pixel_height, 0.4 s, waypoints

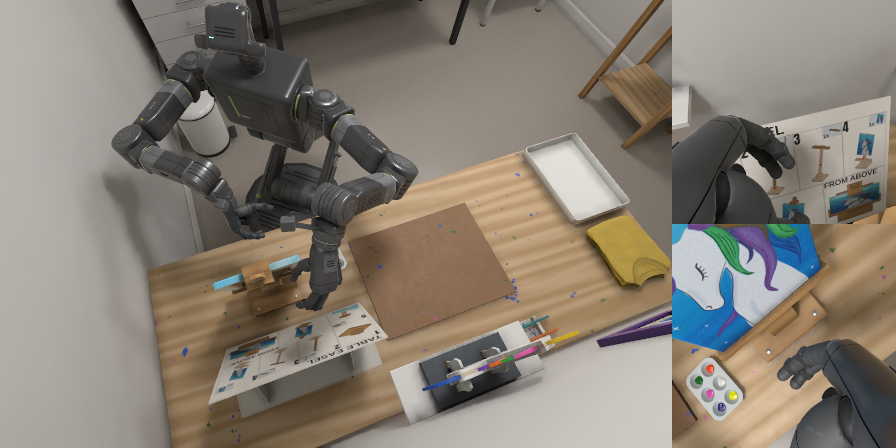R -211 937 454, 78 59 21, -38 72 -59, 72, tips 15 3 124, 24 90 126, 6 90 125, -10 41 66, -21 40 59. L -86 790 215, -54 83 -11, -36 -10 93, 41, tips 15 -18 125, 23 -75 126, 6 -74 126, -10 -40 66, -22 -39 59. Base. Camera 1145, -1 90 43, 100 1 0

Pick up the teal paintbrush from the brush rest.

R264219206500500500501t500499500i500500500m500500500l500500500 L302295339494500496489t500494500i500505500m500504500r500500500l500500499 B500500500
